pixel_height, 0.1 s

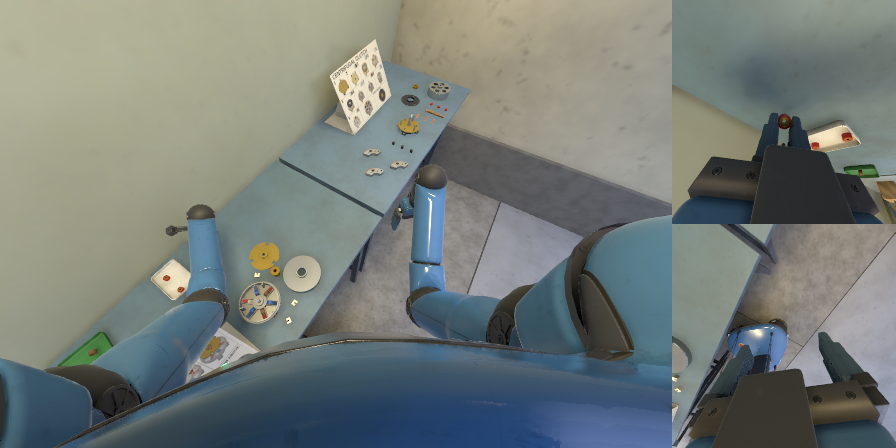R 246 716 424, 0 100 0, 99 0 16, 94. L -494 839 394, -38 92 -2, 4 0 -100, 18. Base. Camera 895, 0 86 51, 100 0 0

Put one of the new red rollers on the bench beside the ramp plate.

R408222179500500500500 L216244049501514530490 B500500500
